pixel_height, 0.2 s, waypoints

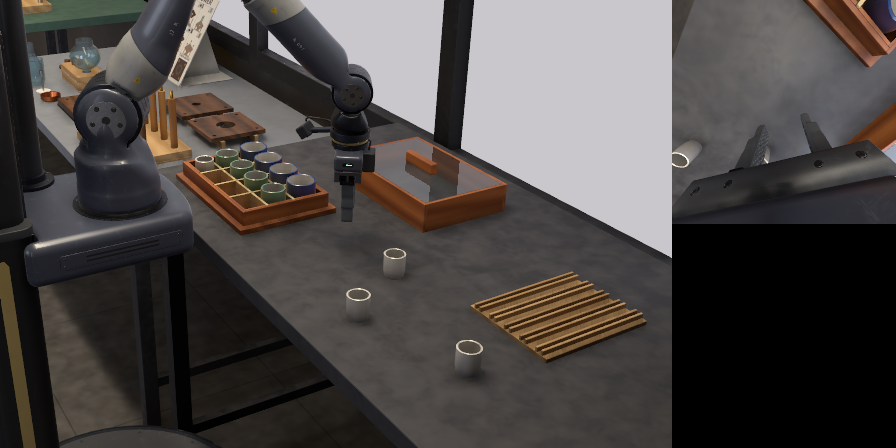R 39 700 1496, 0 100 1, 7 -1 100, 49. Base. Camera 790, 1 44 90, 100 -3 0

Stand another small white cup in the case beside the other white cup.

R370217089499499500500 B500500500
